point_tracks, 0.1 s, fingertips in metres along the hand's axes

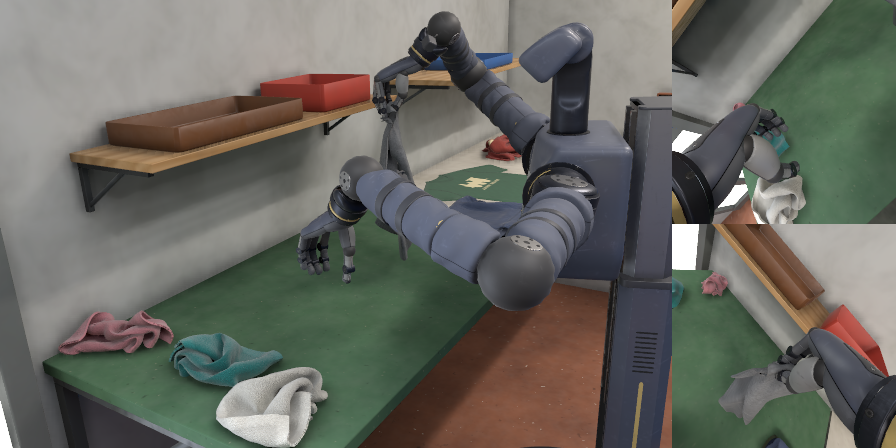R 120 -254 1470, -6 94 34, -97 -14 21, 0, tips 14 39 124, 22 52 126, 5 50 126, -13 47 121, -28 49 109. L -3 85 1167, 5 95 32, 63 22 -74, 52, tips 15 -13 124, 21 -80 125, 4 -80 125, -13 -81 122, -27 -83 109. Base. Camera 647, -5 -95 -32
0: (391.7, 59.4, 1.429)
1: (391.4, 113.3, 1.468)
2: (382.8, 112.4, 1.473)
3 thumb: (0.014, 0.039, 0.124)
4 index: (0.022, 0.052, 0.126)
5 middle: (0.005, 0.050, 0.126)
6 ring: (-0.013, 0.047, 0.121)
7 little: (-0.028, 0.049, 0.109)
10: (329.9, 206.9, 1.128)
11: (346.3, 274.9, 1.140)
12: (321.5, 264.2, 1.194)
13 thumb: (0.015, -0.013, 0.124)
14 index: (0.021, -0.080, 0.125)
15 middle: (0.004, -0.080, 0.125)
16 ring: (-0.013, -0.081, 0.122)
17 little: (-0.027, -0.083, 0.109)
base: (0.000, 0.000, 0.000)

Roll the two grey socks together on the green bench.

0: (396.8, 50.1, 1.427)
1: (395.8, 104.3, 1.466)
2: (387.3, 103.3, 1.471)
3 thumb: (0.021, 0.081, 0.098)
4 index: (0.018, 0.024, 0.111)
5 middle: (0.005, 0.036, 0.118)
10: (330.1, 207.0, 1.129)
11: (346.5, 274.9, 1.141)
12: (321.6, 264.2, 1.194)
13 thumb: (0.015, -0.014, 0.124)
15 middle: (0.004, -0.079, 0.125)
